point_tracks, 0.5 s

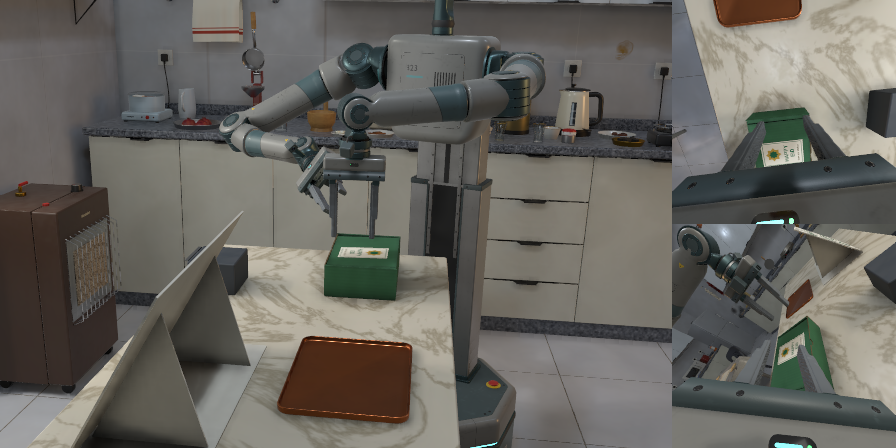R -6 -60 1743, 30 53 -79, -59 76 29, 50. L 37 16 1525, -2 96 29, -100 -4 7, 70. Base. Camera 595, 2 -96 -28
0: (319.2, 175.4, 1.838)
1: (341.1, 187.8, 1.733)
2: (324.4, 209.5, 1.753)
10: (353.5, 176.3, 1.491)
11: (331.3, 229.5, 1.528)
12: (372.9, 231.3, 1.522)
base: (0.000, 0.000, 0.000)

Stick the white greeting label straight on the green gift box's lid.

0: (319.2, 175.4, 1.838)
1: (341.1, 187.7, 1.733)
2: (324.4, 209.5, 1.754)
10: (356.8, 170.5, 1.433)
11: (333.4, 226.1, 1.470)
12: (376.6, 228.0, 1.463)
